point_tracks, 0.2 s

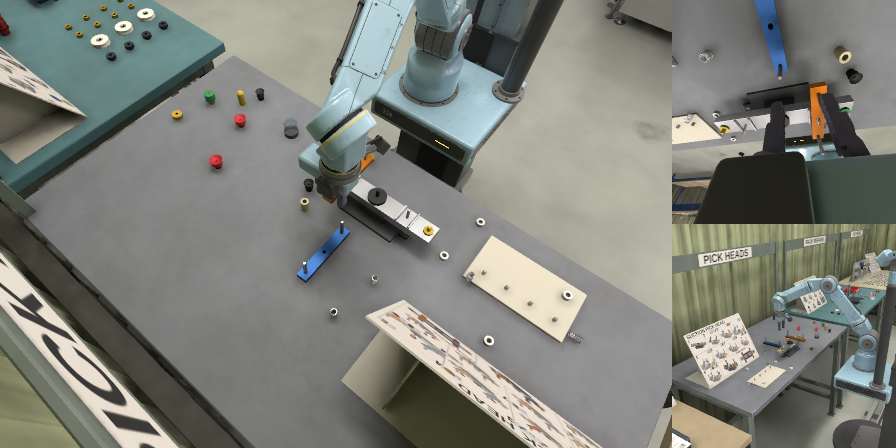R 6 -46 768, -1 50 87, -78 -54 30, 37. Base. Camera 775, 1 -50 -86
0: (339.4, 156.8, 0.664)
1: (350.7, 206.4, 0.760)
2: (326.3, 190.1, 0.777)
base: (0.000, 0.000, 0.000)

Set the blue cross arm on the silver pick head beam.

0: (333.4, 187.5, 0.689)
1: (345.0, 231.8, 0.785)
2: (321.4, 215.6, 0.802)
